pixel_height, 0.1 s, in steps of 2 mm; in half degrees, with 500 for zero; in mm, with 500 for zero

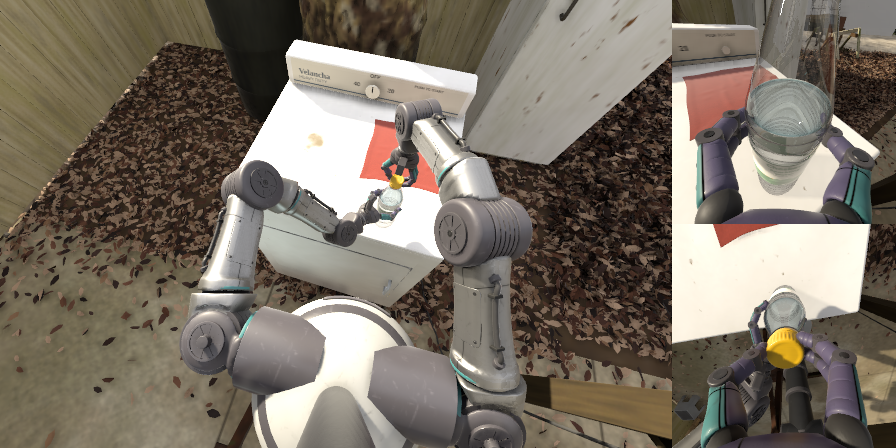R 139 512 356, 1 100 0, 92 -1 -39, 22, tips 0 -17 95, 8 15 96, -8 18 97. L 136 611 355, 75 25 61, 63 0 -77, 52, tips 0 34 96, 8 -29 97, -8 -30 97. Camera 1623, 0 90 43, 100 0 0

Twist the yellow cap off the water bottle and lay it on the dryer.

R396178556500481501485t500534475i500471484m500468482 L388201505499500500485t500472494i500522496m500521496
